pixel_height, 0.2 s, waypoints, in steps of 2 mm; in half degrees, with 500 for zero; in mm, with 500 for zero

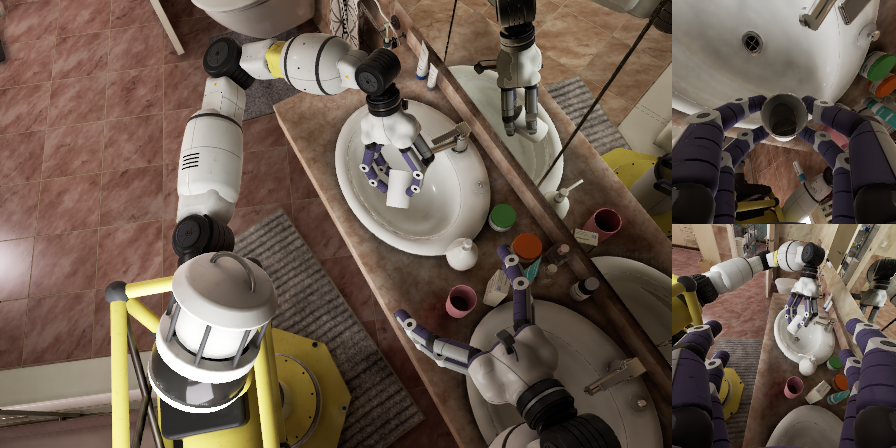R 172 1006 241, -39 44 81, 86 -14 50, 202, tips 29 -117 235, 29 116 235, -29 116 235, -29 -116 235. L 91 1304 637, 18 89 -41, 88 -33 -33, 52, tips 30 39 234, 29 -39 234, -29 -38 234, -29 39 234. Camera 2204, -6 93 36, 100 7 0

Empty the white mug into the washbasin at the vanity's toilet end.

R458293599500500500500 L400179450469484502486t500490498i500517495m500516495r500483495
